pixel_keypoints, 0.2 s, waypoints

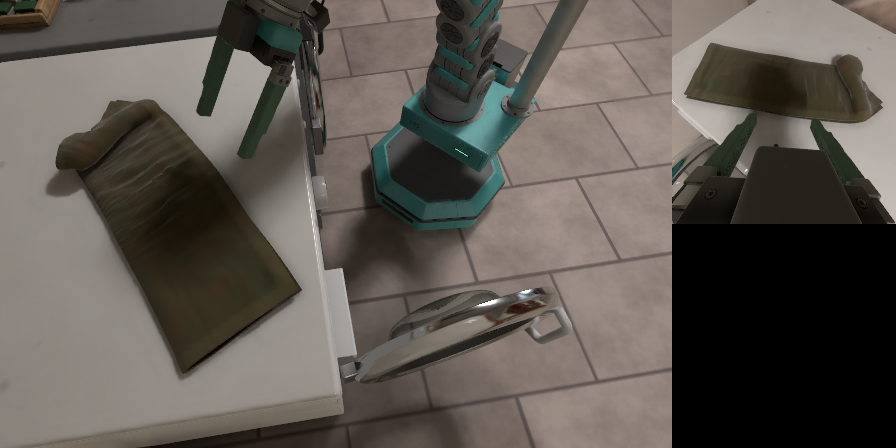R -135 -120 466, -46 73 50, -67 -66 35, 80. Camera 1277, -3 -46 -89

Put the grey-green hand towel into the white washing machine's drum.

R391257519375428502333356502
